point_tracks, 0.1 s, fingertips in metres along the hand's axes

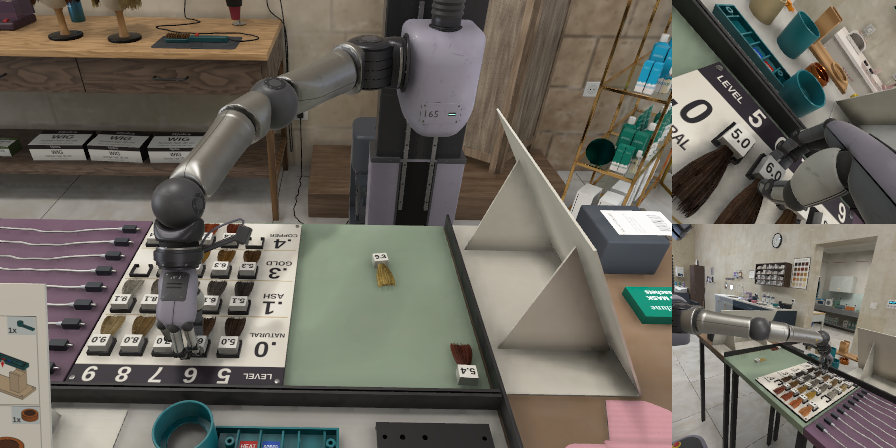R -204 168 693, 0 76 65, -3 65 -76, 19, tips 13 23 105, 20 55 106, 6 55 105, -8 35 50. Base. Camera 1433, 1 -82 -58
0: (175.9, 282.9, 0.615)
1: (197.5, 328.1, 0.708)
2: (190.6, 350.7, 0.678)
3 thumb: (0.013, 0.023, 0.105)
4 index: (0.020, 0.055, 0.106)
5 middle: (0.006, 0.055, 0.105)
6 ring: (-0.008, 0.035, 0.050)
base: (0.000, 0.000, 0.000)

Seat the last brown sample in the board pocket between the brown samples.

0: (176.0, 284.0, 0.616)
1: (197.8, 328.2, 0.710)
2: (190.4, 352.5, 0.678)
3 thumb: (0.013, 0.021, 0.105)
4 index: (0.020, 0.057, 0.106)
5 middle: (0.006, 0.057, 0.105)
